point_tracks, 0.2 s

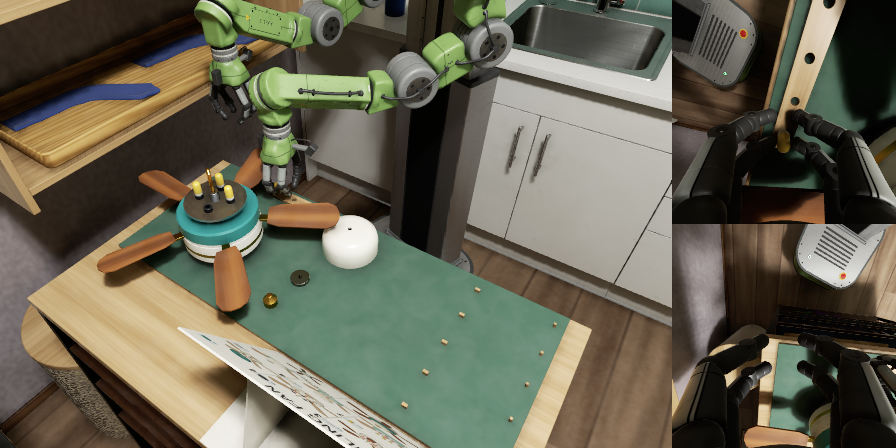R -249 -277 1237, 3 72 69, 89 29 -35, 31, tips 18 -24 146, 18 23 146, -18 23 146, -18 -23 146. L -124 -90 1176, 3 72 69, -35 65 -67, 17, tips 19 17 146, 18 -16 147, -18 -16 146, -18 16 147. Base. Camera 786, -3 -72 -69
0: (227.0, 67.8, 1.154)
1: (227.5, 110.4, 1.246)
2: (244.2, 114.8, 1.228)
3: (0.018, -0.024, 0.146)
4: (0.018, 0.023, 0.146)
5: (-0.018, 0.023, 0.146)
6: (-0.018, -0.023, 0.146)
10: (277.9, 143.3, 1.093)
11: (280.0, 189.8, 1.164)
12: (286.4, 180.5, 1.189)
13: (0.019, 0.017, 0.146)
14: (0.018, -0.016, 0.147)
15: (-0.018, -0.016, 0.146)
16: (-0.018, 0.016, 0.147)
base: (0.000, 0.000, 0.000)

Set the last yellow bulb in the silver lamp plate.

0: (227.0, 67.7, 1.154)
1: (227.5, 110.4, 1.246)
2: (244.2, 114.8, 1.228)
10: (277.9, 143.3, 1.093)
11: (280.6, 188.8, 1.167)
12: (285.8, 181.5, 1.186)
13: (0.019, 0.013, 0.146)
14: (0.018, -0.011, 0.147)
15: (-0.018, -0.012, 0.146)
16: (-0.018, 0.011, 0.147)
